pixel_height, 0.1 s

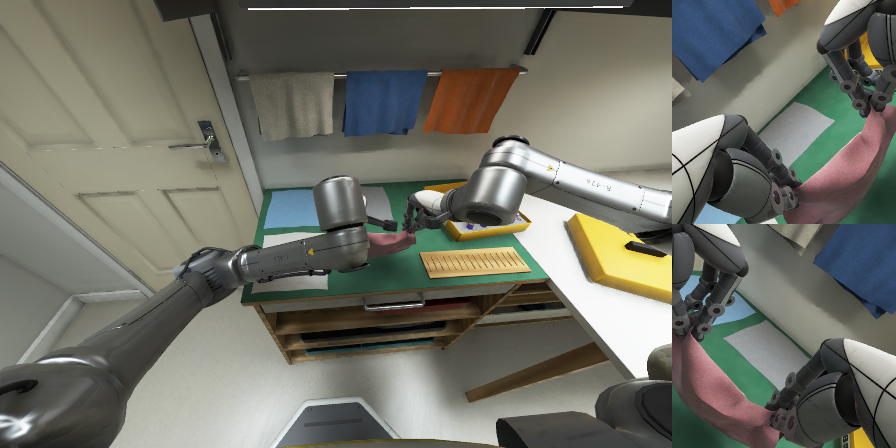R 195 424 397, -4 100 8, -27 -9 96, 0, tips 19 51 132, 28 58 137, 6 64 133, -11 56 132. L 49 423 389, 3 100 8, -20 9 -98, 0, tips 18 -47 134, 27 -58 137, 6 -61 132, -11 -55 132. Base. Head -4 45. Camera 563, 0 71 70, 100 0 0

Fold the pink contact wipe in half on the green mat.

R411228140t503526486i491475488m500498499r500500500 L354230141500500500500t504468483i492525488m500500499 B500500500
